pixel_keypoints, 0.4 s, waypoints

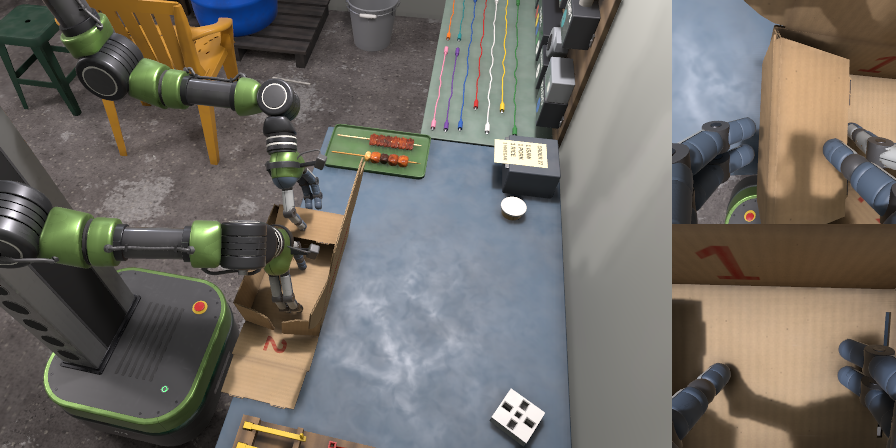R -78 123 1026, 27 64 72, -13 77 -63, 83, tips 0 -51 146, 12 50 147, -12 49 147. L -59 -24 1075, 32 76 56, -29 64 -71, 52, tips 0 39 145, 12 -30 147, -12 -30 147. Base. Camera 1684, -4 -61 -79

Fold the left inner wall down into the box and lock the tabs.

R443538503468558505458628501t500494500i500501500m500500500 L454414503469497507478471498t500490502i500496500m500496500 B500500500
